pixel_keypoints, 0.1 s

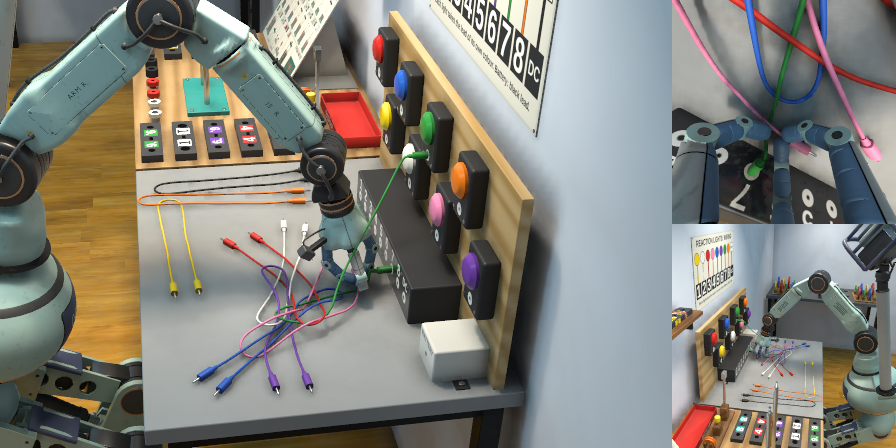R 39 99 1727, 24 83 51, -23 -46 86, 11, tips 0 -24 134, 8 2 138, -7 1 137. Base. Camera 988, 4 -86 -52

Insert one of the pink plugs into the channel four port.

R502482494518571496516563491t500500500i492498496m512500493 B500500500
